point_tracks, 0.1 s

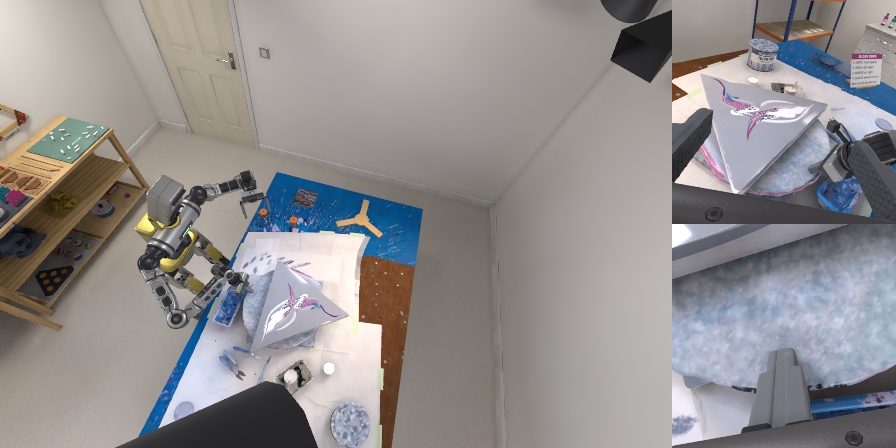R -469 369 1660, 39 58 71, -21 81 -55, 0. L -398 -56 1530, 34 91 -22, -92 27 -27, 110. Base. Camera 2489, 7 -55 -83
0: (236.3, 280.1, 1.574)
1: (250.6, 288.2, 1.665)
2: (249.3, 291.6, 1.654)
10: (250.2, 190.9, 1.557)
11: (243.8, 215.3, 1.513)
12: (269.2, 208.6, 1.548)
base: (0.000, 0.000, 0.000)

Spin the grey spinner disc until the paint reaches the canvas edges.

0: (236.4, 280.6, 1.576)
1: (250.4, 288.7, 1.667)
2: (249.1, 292.1, 1.656)
10: (250.2, 191.0, 1.557)
11: (243.9, 215.4, 1.513)
12: (269.3, 208.6, 1.548)
